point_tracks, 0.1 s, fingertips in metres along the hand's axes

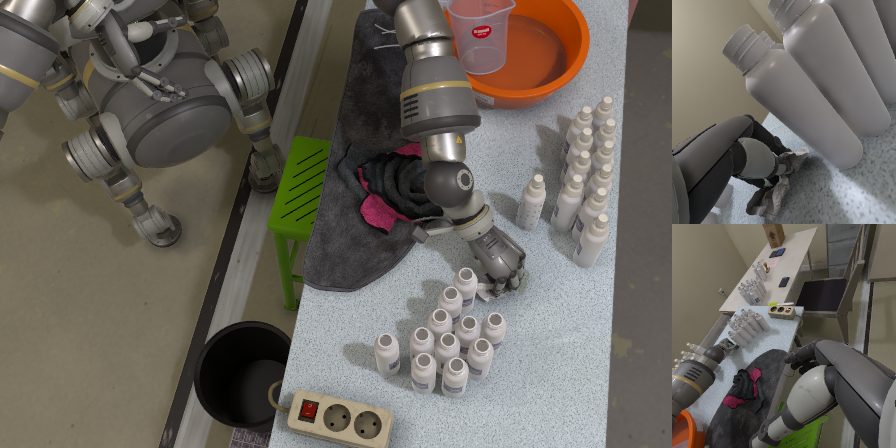R -214 -229 1116, 85 -2 53, 0 100 4, 81, tips 13 -10 103, 18 89 104, 3 90 105, -11 90 102, -24 88 86. L 257 100 1284, 24 56 79, -59 -56 58, 0, tips 11 -40 104, 20 -42 106, 2 -41 106, -11 -38 102, -23 -40 92. Camera 1234, -9 -43 -90
0: (91.6, 48.2, 1.052)
1: (179.1, 19.5, 1.114)
2: (179.7, 93.2, 1.118)
3 thumb: (0.013, -0.010, 0.103)
4 index: (0.018, 0.089, 0.104)
5 middle: (0.003, 0.090, 0.105)
6 ring: (-0.011, 0.090, 0.102)
7 little: (-0.024, 0.088, 0.086)
10: (490.6, 245.6, 1.189)
11: (492.7, 282.7, 1.290)
12: (501.7, 290.4, 1.279)
13 thumb: (0.011, -0.040, 0.104)
14 index: (0.020, -0.042, 0.106)
15 middle: (0.002, -0.041, 0.106)
16 ring: (-0.011, -0.038, 0.102)
17 little: (-0.023, -0.040, 0.092)

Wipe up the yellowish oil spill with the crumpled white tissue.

0: (92.1, 48.3, 1.052)
1: (179.6, 19.6, 1.114)
2: (180.1, 93.3, 1.118)
10: (490.0, 236.4, 1.198)
11: (492.0, 273.8, 1.299)
12: (500.9, 281.4, 1.287)
13 thumb: (0.015, -0.062, 0.094)
14 index: (0.016, -0.027, 0.098)
15 middle: (0.004, -0.033, 0.102)
16 ring: (-0.011, -0.039, 0.102)
